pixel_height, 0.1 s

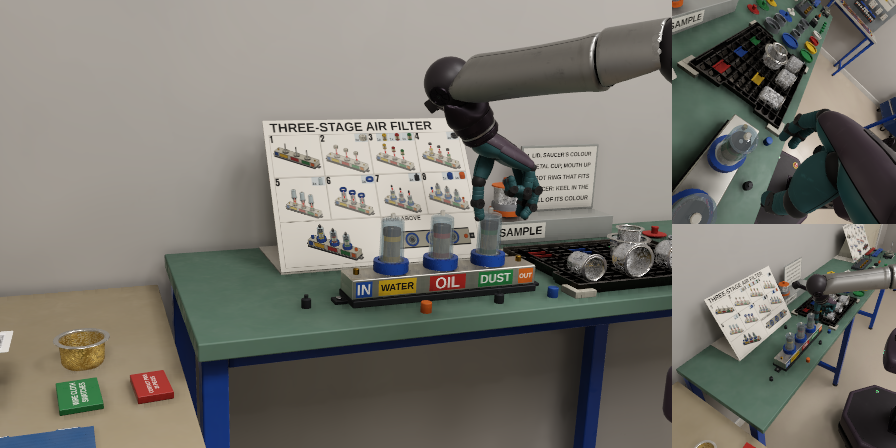R 272 258 1188, 0 100 1, 94 0 33, 64, tips 15 9 125, 24 89 125, 6 87 125, -10 40 66, -21 39 59. Base. Camera 409, 0 23 97, 100 -2 0

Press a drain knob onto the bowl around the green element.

R500256079499497499479t500511500i500487500m501488500r500500500l500500500 B500500500
